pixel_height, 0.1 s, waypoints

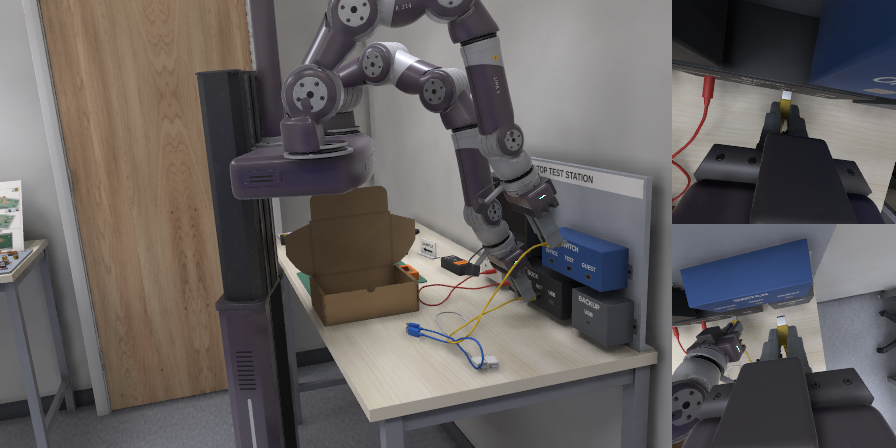R 392 315 1115, 45 88 12, 24 1 -97, 14. L 392 484 1274, 44 89 11, 23 0 -97, 14. Base. Camera 540, -2 22 97, 100 7 0

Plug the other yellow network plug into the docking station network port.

R551238224500499500486 L525293056501499499488 B500500500
